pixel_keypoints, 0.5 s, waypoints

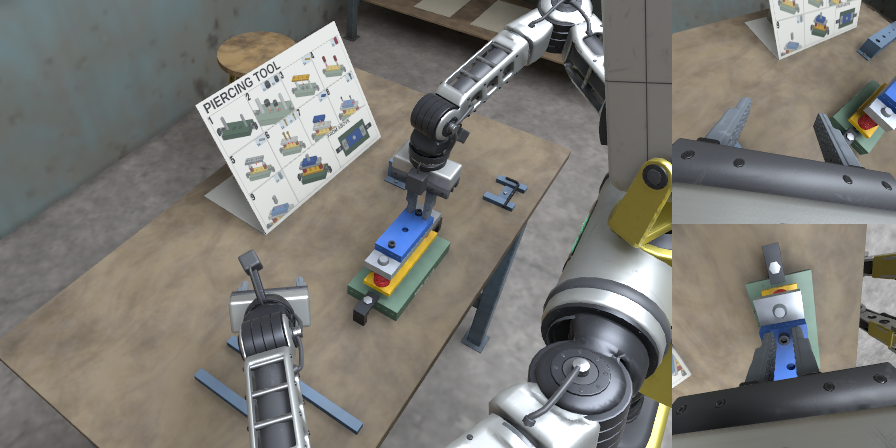R 156 -28 1038, -1 68 73, 83 41 -38, 21. L -101 101 889, -8 -21 97, 99 -7 7, 76. Base. Camera 879, 0 -68 -73

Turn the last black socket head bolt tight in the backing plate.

R590403500572482486590471514 L434634500 B500500500
